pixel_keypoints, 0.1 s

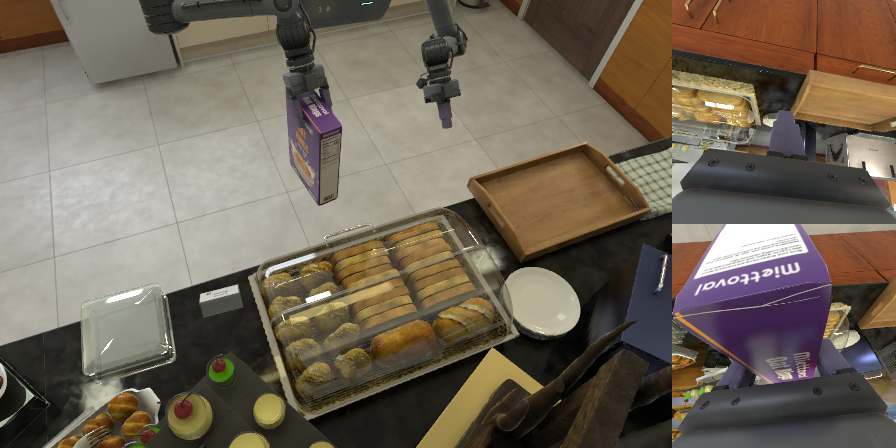R -55 -273 1208, 22 86 46, 87 -38 30, 71. L 333 -300 1414, 22 94 25, 93 -28 22, 0. Base. Camera 1175, 2 -58 -82

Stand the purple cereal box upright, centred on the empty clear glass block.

R466269499463348500492332498 L603289500613349500605352499 B505435500
